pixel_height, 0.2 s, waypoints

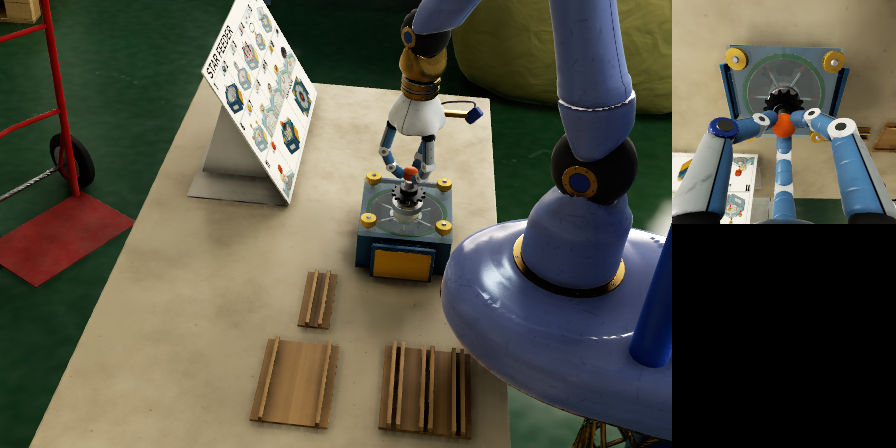R 159 827 1215, 1 100 0, -57 0 -82, 17, tips 0 -16 146, 14 8 145, -15 9 145. Base. Camera 980, 3 61 79, 100 -4 0

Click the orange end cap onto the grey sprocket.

R410173149500500500486t500519490i478487485m524486484 B500500500
